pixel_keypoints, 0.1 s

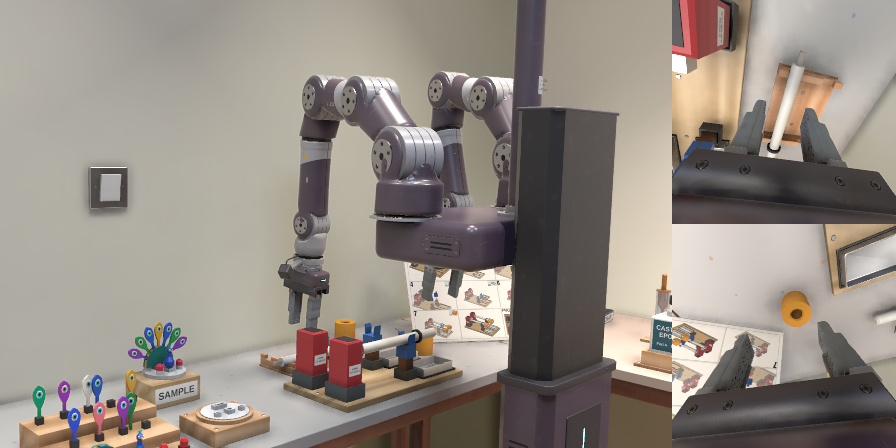R 256 170 1868, -14 95 26, -82 4 -57, 76. L -74 217 1696, -9 98 19, -74 -20 64, 43. Base. Camera 509, 2 -99 -10

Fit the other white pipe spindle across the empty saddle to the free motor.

R611532500 L468570506454642505474653504
